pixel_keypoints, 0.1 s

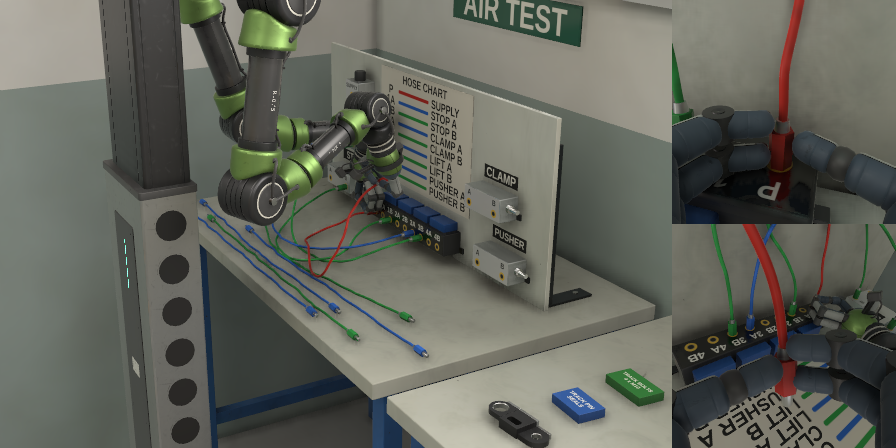R 99 -91 2256, -4 42 91, -61 -73 31, 3, tips 0 -9 126, 12 10 131, -12 12 132. L 83 -28 2600, 8 99 12, -42 -8 91, 11, tips 0 14 127, 12 -14 130, -12 -15 130. Base. Camera 1776, -1 -94 -35

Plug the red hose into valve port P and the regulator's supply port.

R545396502544438502539431501t500514490i500486491m500484490 L525410499524478502533480496t500510503i500494501m500495501 B500500500
